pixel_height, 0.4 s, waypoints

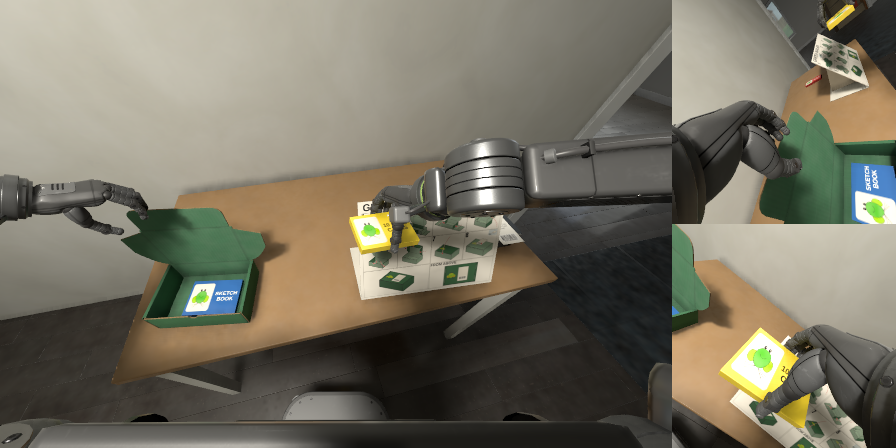R 90 319 271, -14 99 -3, -27 0 96, 75, tips 13 -8 104, 17 79 105, 4 80 106, -10 79 102, -23 76 91. L -393 318 284, 20 97 17, -74 26 -62, 36, tips 13 -15 104, 18 -63 105, 4 -63 105, -11 -64 102, -23 -66 92. Base. Head 0 49. Camera 662, 0 75 66, 100 0 0

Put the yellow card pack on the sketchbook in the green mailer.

R383226343500500500485t499514503i500491501m500497500r501498500l500499500 L129221343500500500499t500500500i499500500r500501500l500500500 B463614463
